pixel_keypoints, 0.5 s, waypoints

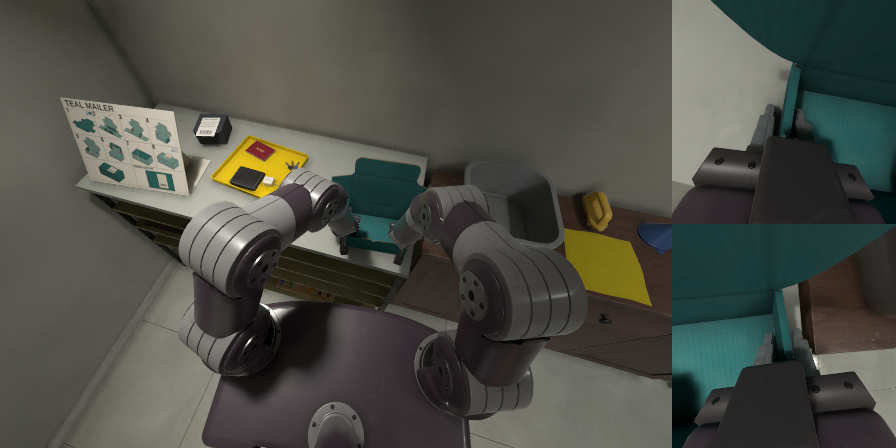R 243 17 914, 30 -4 95, 95 4 -30, 26. L 32 -15 939, 6 -6 100, 98 18 -5, 28. Base. Head 9 59. Camera 1675, 0 -52 -86

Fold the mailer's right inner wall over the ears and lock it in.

R566516523564512518575512520 L508499507515497506502492506 B500500500
